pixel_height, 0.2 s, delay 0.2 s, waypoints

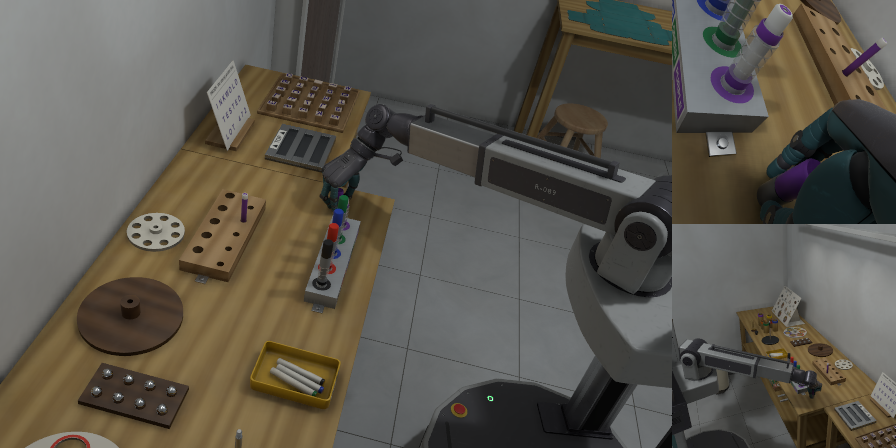R 136 1000 1323, 1 100 0, -82 1 -57, 17, tips 14 32 122, 24 64 123, 6 65 123, -8 29 65, -17 31 57. Camera 1021, 8 62 78, 99 -13 0

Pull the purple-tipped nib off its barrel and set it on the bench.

R337203022500500500517t500491500i500509500m500508500r499501506l500500507
